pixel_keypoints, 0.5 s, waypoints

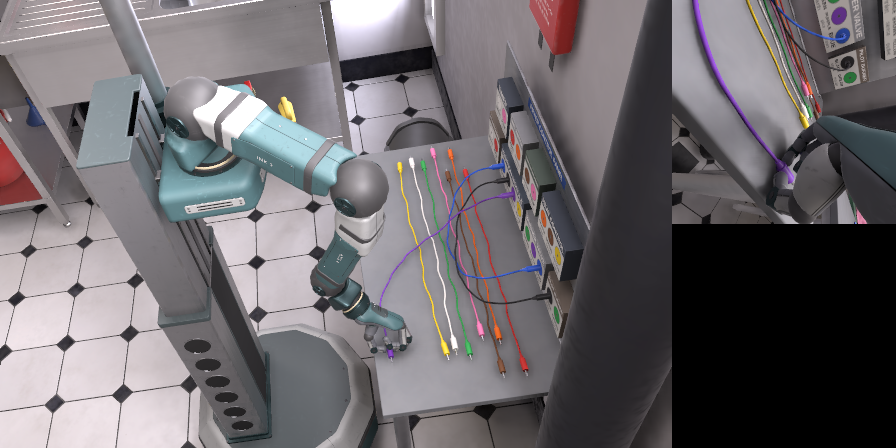R 120 290 1521, 11 92 38, 99 -8 -11, 3, tips 17 34 106, 18 60 107, 7 43 74. Camera 1359, -13 -63 -76

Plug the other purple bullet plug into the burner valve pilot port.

R548622500548692500555691501t501505497i501493497m500500497
